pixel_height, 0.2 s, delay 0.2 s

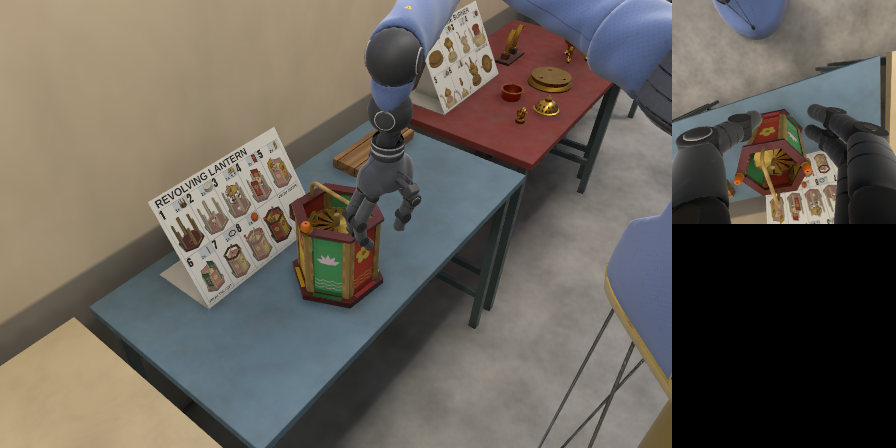R 89 744 852, 0 100 0, -87 0 -49, 59, tips 0 -42 177, 15 40 178, -15 40 178. Base. Camera 1078, 0 65 76, 100 0 0

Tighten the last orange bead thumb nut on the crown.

R395232341500483500510t500495500i500505500m500506500 B500500500
